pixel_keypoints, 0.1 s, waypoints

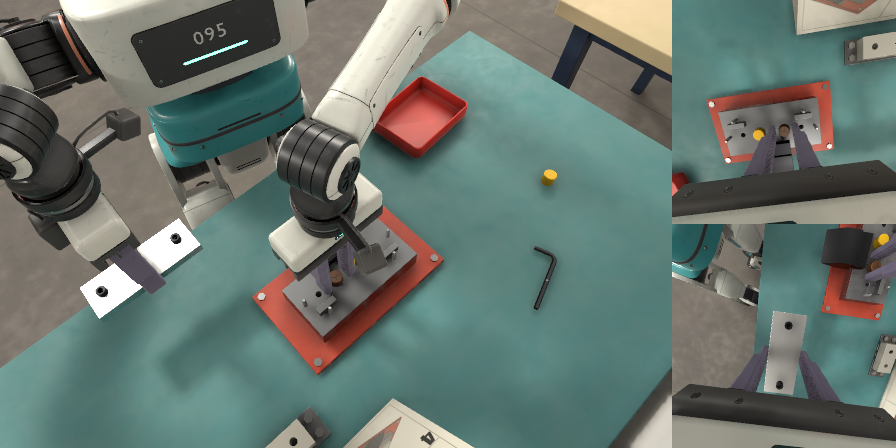R -253 53 611, 7 49 87, 66 63 -41, 56. L -1 71 655, 6 50 87, -75 59 -29, 29. Base. Camera 655, -6 -50 -87

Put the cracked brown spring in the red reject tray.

R257489496292534493317584500 L492511501493580507503567494
